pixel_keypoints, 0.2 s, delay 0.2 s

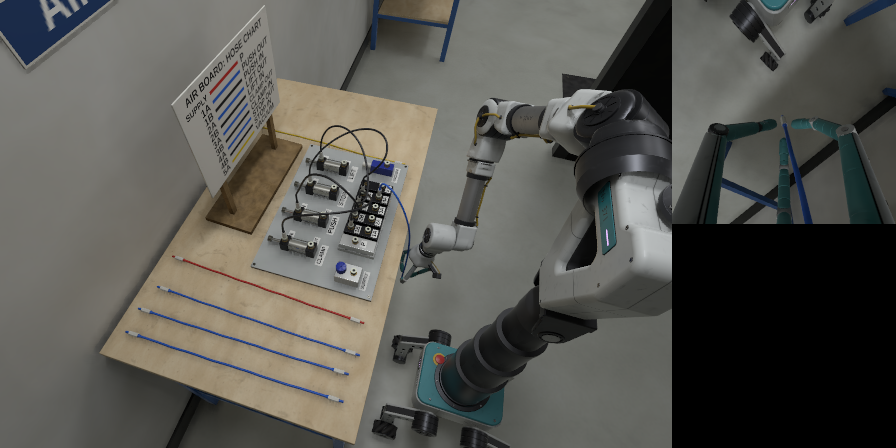R 253 183 1384, -18 50 85, -98 -13 -13, 26, tips 0 -19 199, 17 10 199, -17 10 199. Base. Camera 1841, -1 -56 -83

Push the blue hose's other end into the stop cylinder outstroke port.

R575557517568578515559576516t500504500i497498500m504497500 B500500500
